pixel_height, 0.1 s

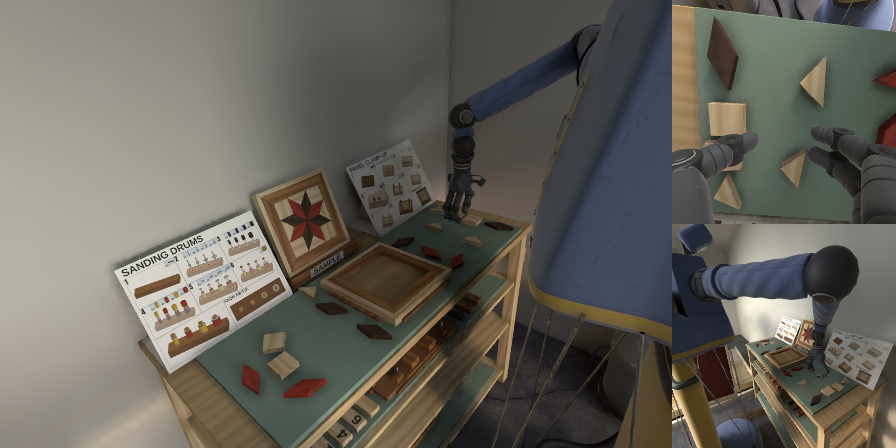R 393 685 1316, -1 100 -1, -68 -1 -74, 63, tips 0 -43 170, 15 42 171, -15 42 171. Camera 773, -5 46 89, 99 10 0

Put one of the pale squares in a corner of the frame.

R467209081501500500499t500500500i500499500m500500500
